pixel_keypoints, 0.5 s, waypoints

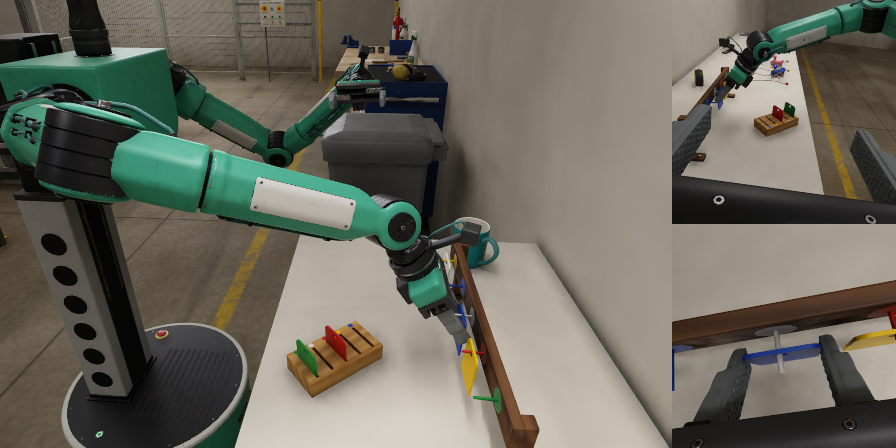R 191 152 670, 56 75 35, -8 48 -87, 54. L 50 -292 1030, -9 53 -84, -99 1 11, 110. Camera 550, 0 -88 -47

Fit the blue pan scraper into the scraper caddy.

R510537468537582509560617528 L522298500493319500546316500
